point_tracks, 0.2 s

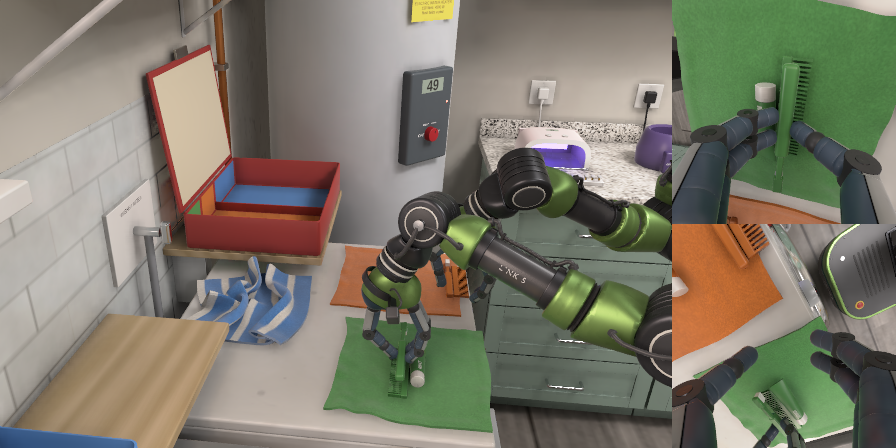R 220 110 1045, -6 89 45, 84 28 -46, 49, tips 0 -33 145, 12 32 146, -12 32 147. L 104 202 939, 17 90 39, -97 10 21, 10, tips 0 14 144, 12 -13 146, -12 -13 146. Base. Camera 628, 1 -91 -42
0: (469.3, 224.5, 0.991)
1: (440.7, 278.3, 1.061)
2: (476.9, 291.1, 1.029)
3: (0.000, -0.033, 0.145)
4: (0.012, 0.032, 0.146)
5: (-0.012, 0.032, 0.147)
10: (389.8, 284.7, 0.892)
11: (390.9, 349.9, 0.942)
12: (409.5, 348.9, 0.936)
13: (0.000, 0.014, 0.144)
14: (0.012, -0.013, 0.146)
15: (-0.012, -0.013, 0.146)
base: (0.000, 0.000, 0.000)

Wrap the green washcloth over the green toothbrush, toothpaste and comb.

3: (0.000, -0.033, 0.146)
4: (0.012, 0.031, 0.146)
5: (-0.012, 0.031, 0.146)
10: (387.8, 285.4, 0.894)
11: (392.2, 350.4, 0.942)
12: (404.6, 349.7, 0.938)
13: (0.000, 0.008, 0.142)
14: (0.012, -0.008, 0.144)
15: (-0.012, -0.007, 0.144)
